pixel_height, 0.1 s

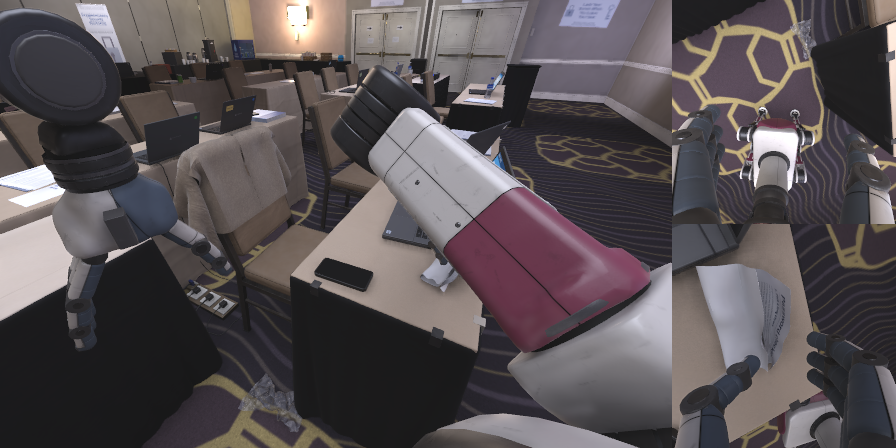R 296 445 504, 24 95 -21, 71 -32 -63, 50, tips 0 -35 145, 23 33 147, 0 32 147, -23 32 147. L -213 250 231, 0 100 0, 80 0 60, 126, tips 0 76 145, 23 -74 147, 0 -74 147, -23 -74 147. Camera 520, 0 55 83, 100 0 0

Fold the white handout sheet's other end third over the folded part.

R453258079494500494494t500503500i500496500m500496500r500496499 L159289269
